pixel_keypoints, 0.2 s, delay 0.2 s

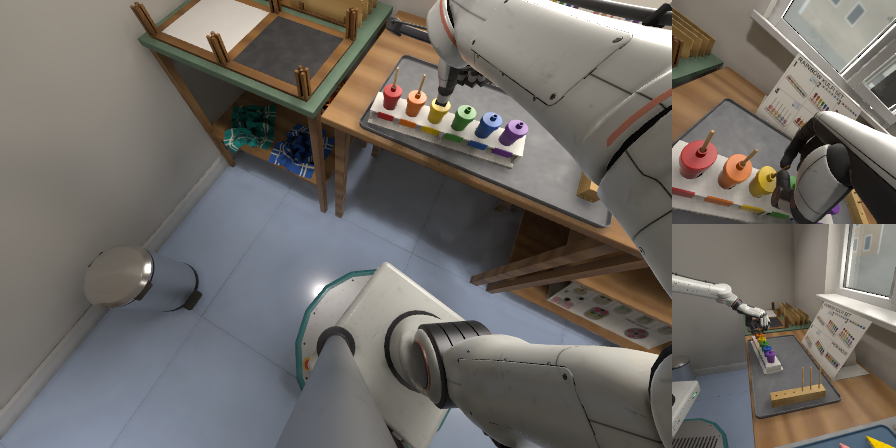R 265 -305 576, 14 27 95, 59 -80 14, 0, tips 24 53 155, 26 79 157, 9 62 95, -14 59 85, -30 57 77. Base. Camera 550, 0 -37 -93

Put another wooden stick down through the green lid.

R650199417623291433629278435t500492500i499510499m499500506r500500504l500498504 B500500500
